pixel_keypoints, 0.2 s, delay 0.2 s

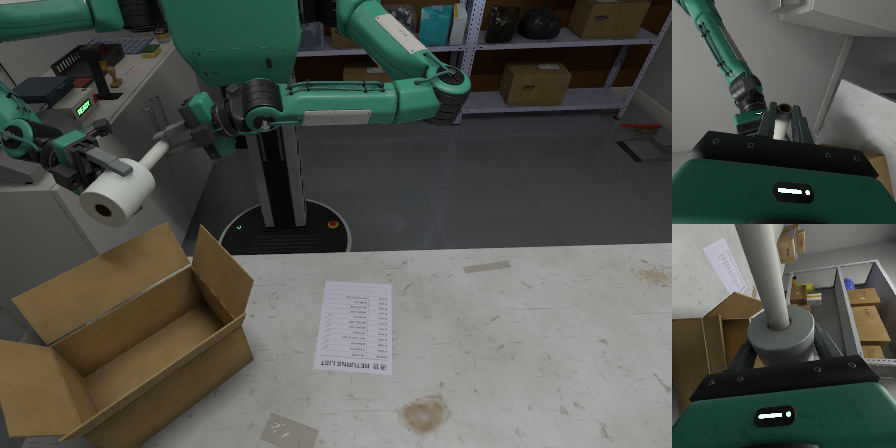R -349 -58 648, 89 41 -18, 17 -69 -70, 75. L -328 -155 746, -93 29 21, 36 71 61, 22. Camera 698, -3 -73 -69

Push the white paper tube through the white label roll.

R242401511301468505291410517 L382351490334394488321371493
